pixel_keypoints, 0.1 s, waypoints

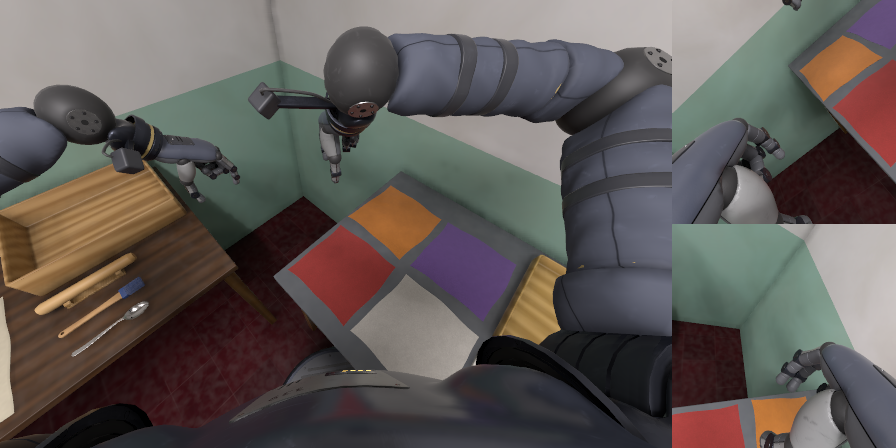R -7 -116 439, 0 58 82, -16 -81 57, 50, tips 15 14 125, 24 79 125, 6 80 125, -10 40 66, -21 39 60. L -260 -80 496, 1 58 81, -75 54 -38, 44, tips 15 -6 125, 15 -87 125, 6 -44 74, -10 -40 66, -21 -39 60. Base. Head -9 54. Camera 657, 0 -58 -81

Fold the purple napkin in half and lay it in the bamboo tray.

R496317501498426504493395497t500500500i500500500m500499500r500499500l499500500 L354373501367456497398434503t499499500i500501500m500500500r500500499l500499499 B535495329 E500499
